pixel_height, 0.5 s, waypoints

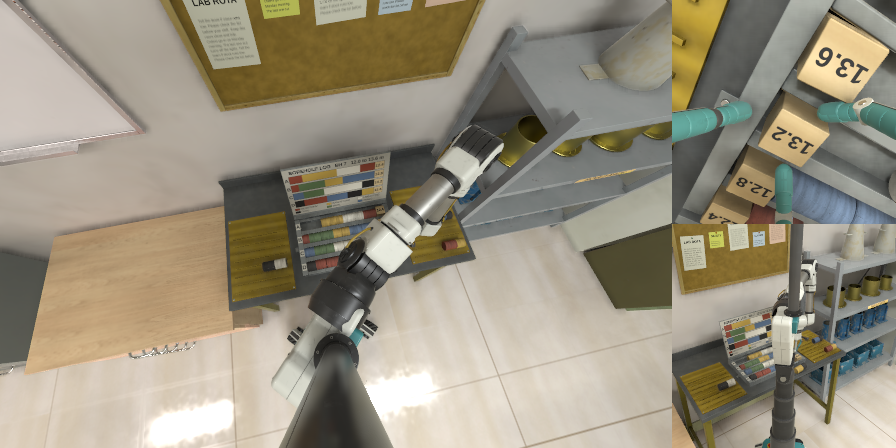R 243 1137 397, -5 98 20, -98 -1 -21, 60, tips 0 -36 199, 31 20 199, -32 18 200. Base. Head -57 68. Camera 1183, 0 93 37, 100 0 0

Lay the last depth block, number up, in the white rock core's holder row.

R390232102500497499506t500500500i507501501m500500500 B500500500
